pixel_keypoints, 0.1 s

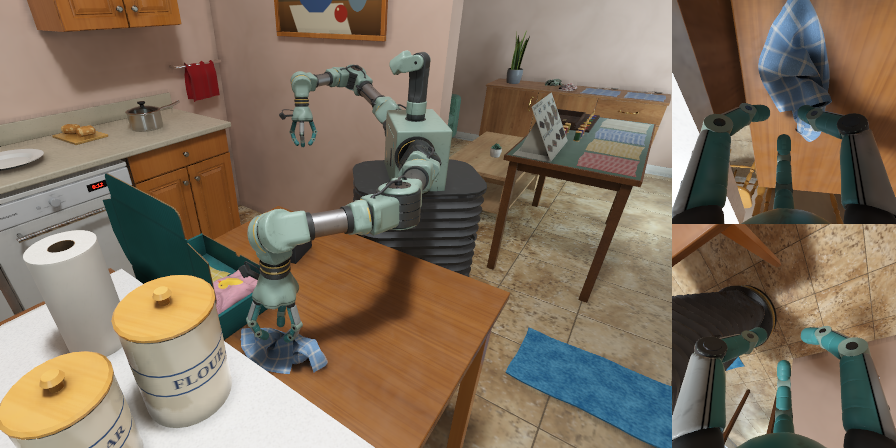R -139 -346 1671, 1 94 34, 0 -34 94, 45, tips 0 -31 147, 26 16 147, -26 15 147. L -124 227 840, -4 89 45, 10 -45 89, 38, tips 0 27 146, 23 -13 146, -24 -14 147. Base. Camera 710, -1 -87 -50

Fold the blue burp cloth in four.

R465334500466379496467376503t500500500i501500500m500500500 L436605510444654515436687510t500500500i500500500m500500500 B500500500
